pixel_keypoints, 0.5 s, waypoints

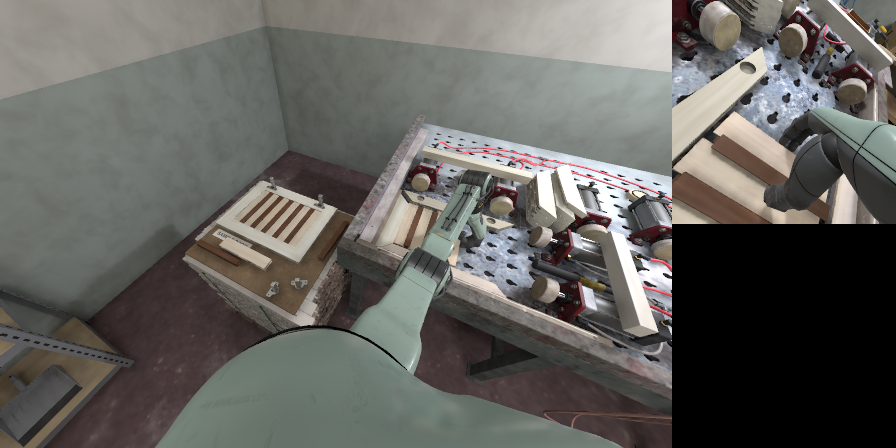R 451 45 855, -30 48 82, 84 55 -2, 71, tips 19 11 149, 31 101 150, 8 101 150, -14 48 79. Base. Head -15 50. Camera 1520, 0 -64 -77

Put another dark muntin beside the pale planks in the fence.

R645488478609503480627521480t500500500i500499500m500499500r500500500 B500500500
